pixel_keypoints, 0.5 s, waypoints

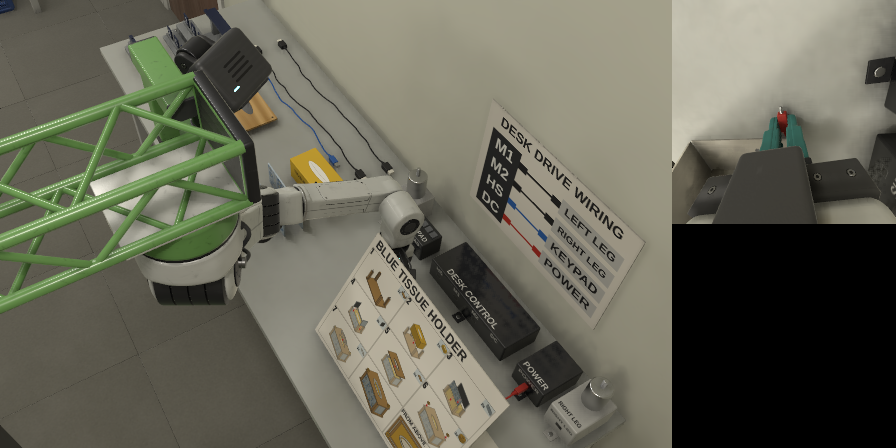R 106 133 1614, -14 68 72, 85 -29 44, 12. Base. Camera 1370, 0 -62 -79

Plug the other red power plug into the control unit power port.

R564528482549579486557575482 B500500500
